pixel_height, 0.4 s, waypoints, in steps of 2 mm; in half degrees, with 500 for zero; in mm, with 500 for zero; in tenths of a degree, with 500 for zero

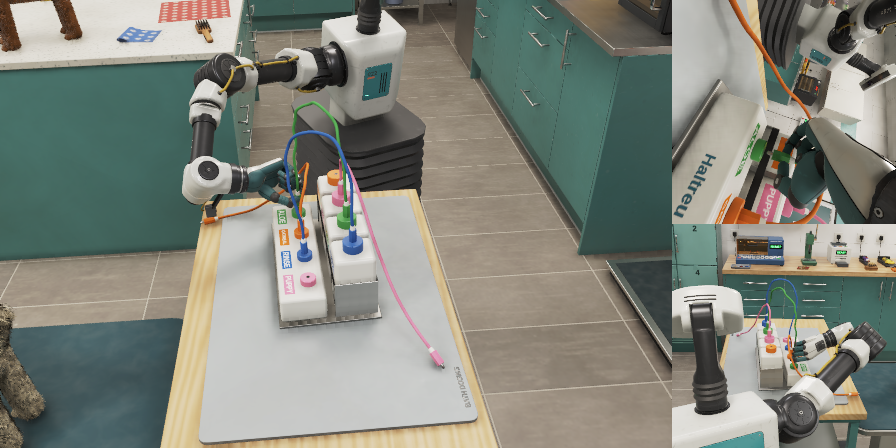R -93 777 1236, 87 39 -30, 34 -5 94, 1, tips 17 36 106, 19 58 107, 7 45 63, -10 42 56, -22 42 51. Base. Camera 1741, -2 57 82, 100 3 0

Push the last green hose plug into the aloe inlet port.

R303201477503500502499t503524484i505476483m500500500r500500500l500500500 B500500500
